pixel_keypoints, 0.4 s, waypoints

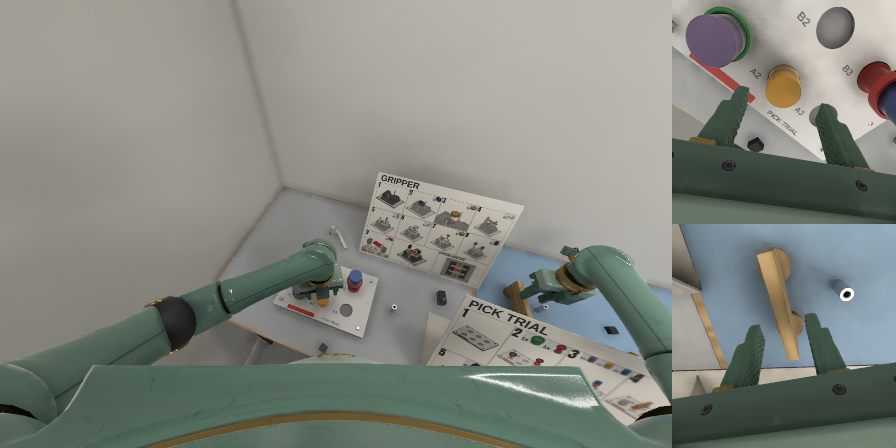R 571 210 647, -1 59 80, 98 19 -12, 40. L -41 202 655, -1 60 80, 98 -14 12, 65. Base. Head 0 53. Camera 738, 0 -60 -80

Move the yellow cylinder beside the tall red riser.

R730583500684604500706610500 L483577505499598504471605504 B500500500 E501500
